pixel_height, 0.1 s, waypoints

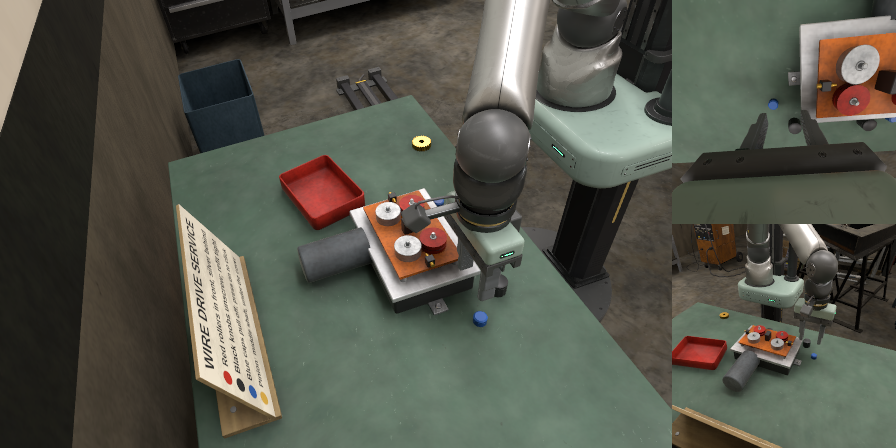R 127 564 429, 0 100 0, -30 0 95, 47. Camera 648, -8 71 70, 99 12 0

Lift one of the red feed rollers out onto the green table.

R450228121500499500500
